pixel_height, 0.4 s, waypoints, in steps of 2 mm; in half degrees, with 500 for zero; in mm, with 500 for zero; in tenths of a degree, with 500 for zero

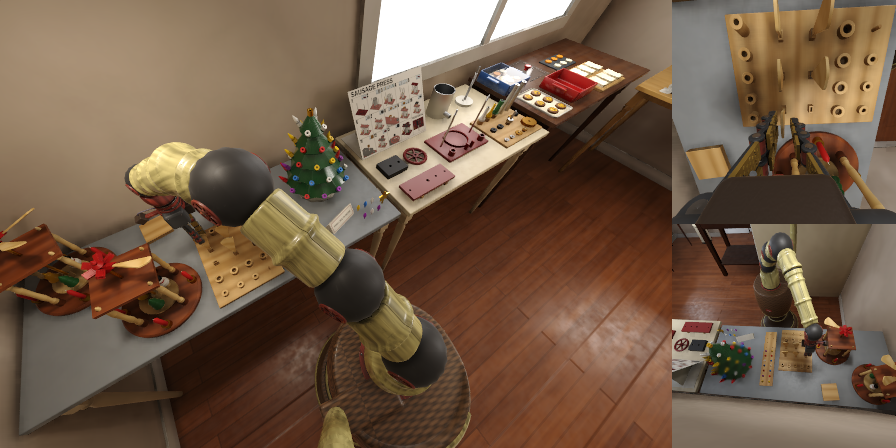R -464 726 419, -1 100 0, 54 0 -84, 20. Base. Camera 1589, 1 84 54, 100 -1 0

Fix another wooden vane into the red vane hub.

R199238424500500500500 B500500500
